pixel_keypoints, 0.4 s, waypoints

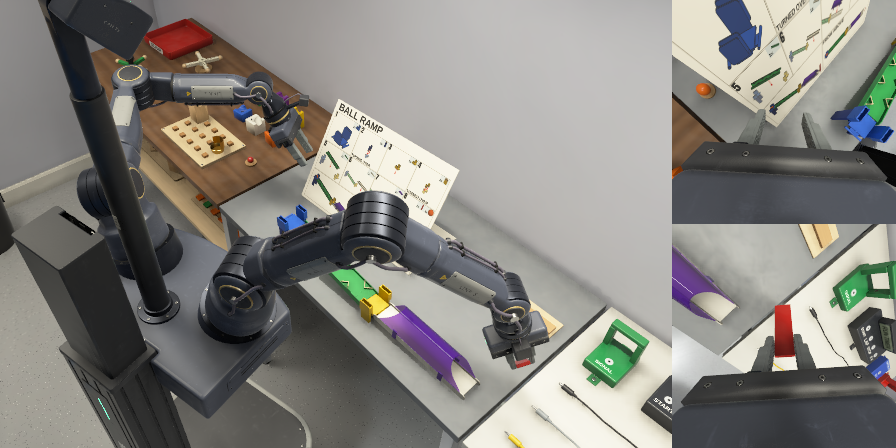R 370 271 1242, 32 64 70, 93 -33 -13, 27. L -84 -188 1689, 49 70 52, -20 67 -71, 52. Base. Camera 2015, -1 -71 -70

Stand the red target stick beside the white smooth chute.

R648644533656715505664707513 L446326557466385560468362558 B500500500
